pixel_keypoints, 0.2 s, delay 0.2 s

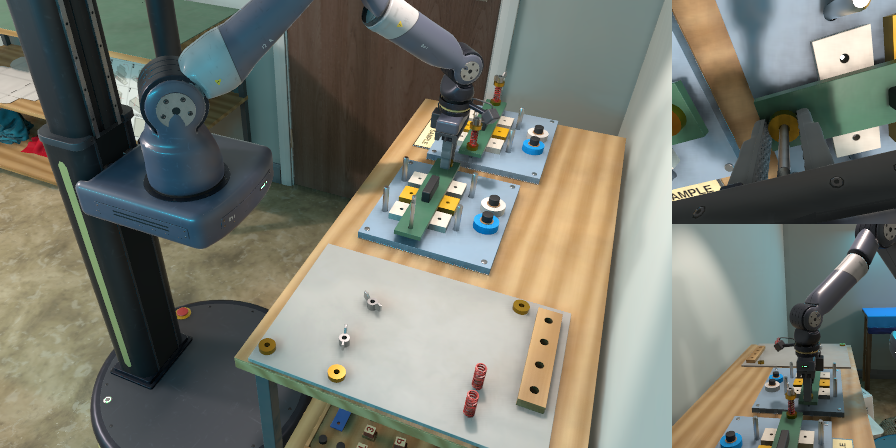R 249 -144 1308, 0 78 62, -41 57 -72, 27. Base. Camera 1531, 1 -79 -62

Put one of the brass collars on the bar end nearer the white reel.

R617330500614393504606413496 B500500500
